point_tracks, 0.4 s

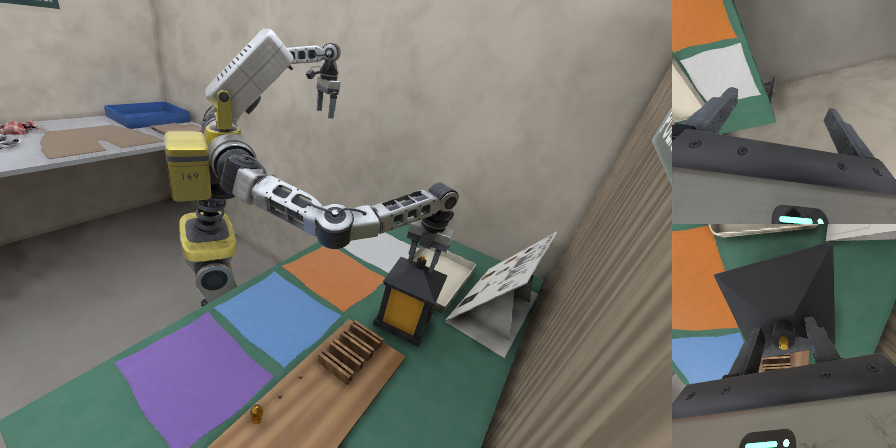R 242 111 949, -13 86 50, 86 34 -37, 52. L -43 -446 1321, -13 86 50, -41 -50 76, 110. Base. Camera 1596, 13 -86 -50
0: (431.8, 225.9, 0.890)
1: (408.3, 257.1, 0.963)
2: (432.6, 266.9, 0.936)
10: (327.5, 77.6, 1.261)
11: (318.0, 106.3, 1.370)
12: (330.5, 114.5, 1.271)
base: (0.000, 0.000, 0.000)

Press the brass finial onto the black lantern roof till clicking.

0: (434.6, 216.7, 0.875)
1: (410.6, 249.1, 0.948)
2: (435.3, 258.8, 0.921)
10: (327.5, 77.7, 1.261)
11: (318.0, 106.4, 1.371)
12: (330.6, 114.5, 1.272)
